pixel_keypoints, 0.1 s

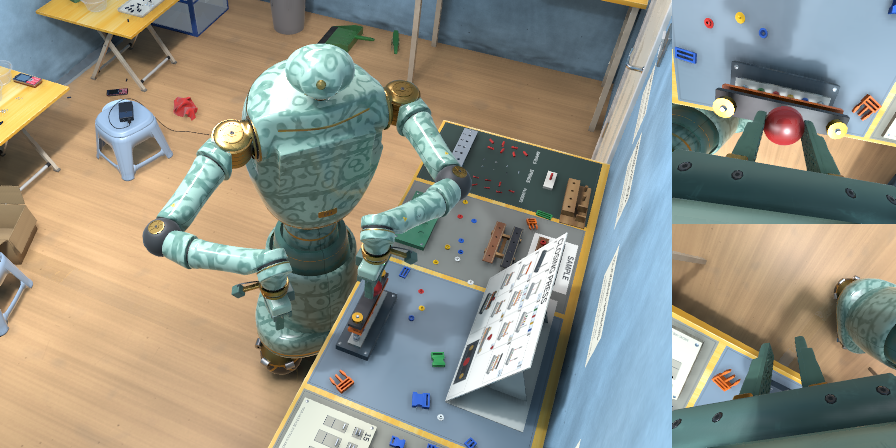R -146 237 1643, -1 69 73, -38 -67 63, 27. L 93 156 1659, -1 68 73, -41 66 -63, 42. Base. Camera 1479, 1 -68 -73

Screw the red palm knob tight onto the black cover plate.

R438596500 L536545502530603504538580500 B500500500
